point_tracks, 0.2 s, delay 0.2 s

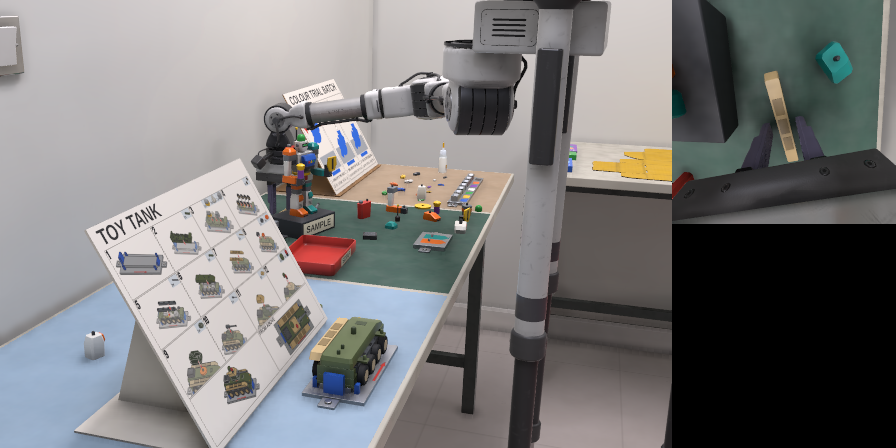R -132 -34 1892, -1 96 28, -94 -11 33, 33. Base. Camera 520, 1 -96 -28
0: (279.7, 160.2, 1.857)
1: (290.5, 209.9, 1.883)
2: (270.3, 207.7, 1.901)
base: (0.000, 0.000, 0.000)

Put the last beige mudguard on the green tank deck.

0: (279.6, 160.2, 1.857)
1: (287.2, 209.6, 1.885)
2: (273.2, 208.0, 1.898)
